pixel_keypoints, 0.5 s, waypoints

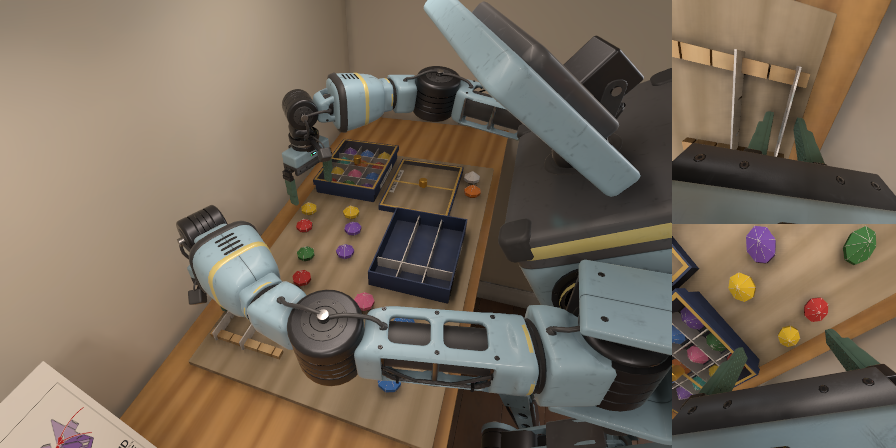R -61 -90 1036, 8 76 65, -66 53 -53, 110. L -210 169 849, 8 76 65, -92 -19 34, 30. Base. Camera 693, -9 -76 -65

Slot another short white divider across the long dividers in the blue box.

R469381500 L382561500393620494401623506 B500500500
